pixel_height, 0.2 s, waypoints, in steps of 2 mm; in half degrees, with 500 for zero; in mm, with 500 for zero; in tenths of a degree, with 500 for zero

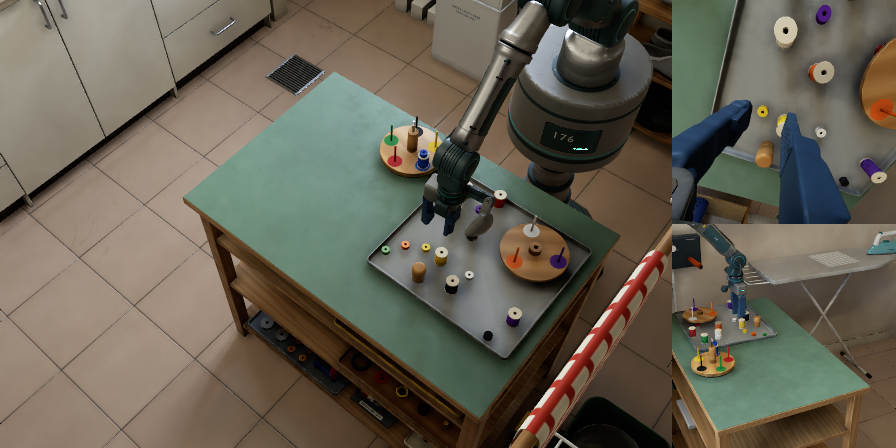R 208 1410 986, 1 100 1, 82 0 -58, 41. Base. Camera 2331, -3 81 58, 100 4 0

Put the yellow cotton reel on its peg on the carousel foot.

R447242454499504500500 B500500500
